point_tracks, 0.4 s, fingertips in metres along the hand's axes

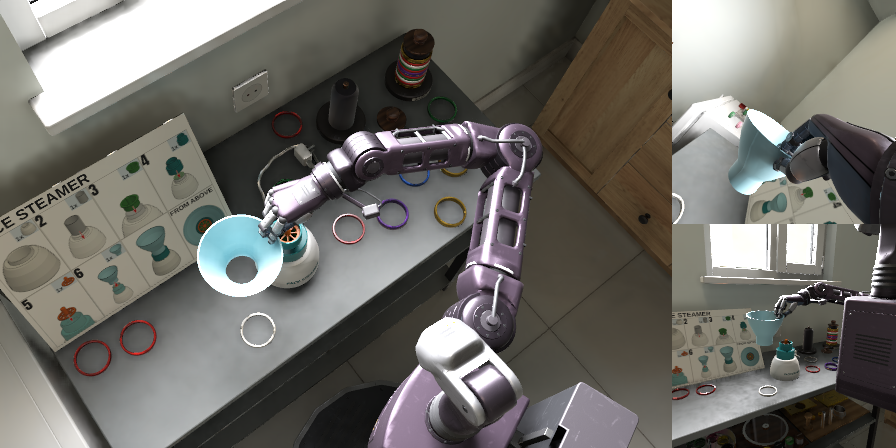R -105 18 1120, -53 57 63, -67 17 -72, 0, tips 12 36 103, 20 43 105, 6 45 105, -8 34 48, -18 34 43. Base. Camera 1306, 7 -40 -91
0: (308.1, 190.4, 1.044)
1: (276.1, 232.8, 1.127)
2: (267.1, 235.0, 1.113)
3 thumb: (0.012, 0.036, 0.103)
4 index: (0.020, 0.043, 0.105)
5 middle: (0.006, 0.045, 0.105)
6 ring: (-0.008, 0.034, 0.048)
7 little: (-0.018, 0.034, 0.043)
base: (0.000, 0.000, 0.000)

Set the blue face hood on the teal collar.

0: (352.8, 151.7, 1.053)
1: (315.7, 194.1, 1.136)
2: (306.8, 194.8, 1.122)
3 thumb: (0.022, 0.078, 0.066)
4 index: (0.012, 0.015, 0.087)
5 middle: (0.002, 0.021, 0.087)
6 ring: (-0.008, 0.034, 0.047)
7 little: (-0.018, 0.035, 0.042)
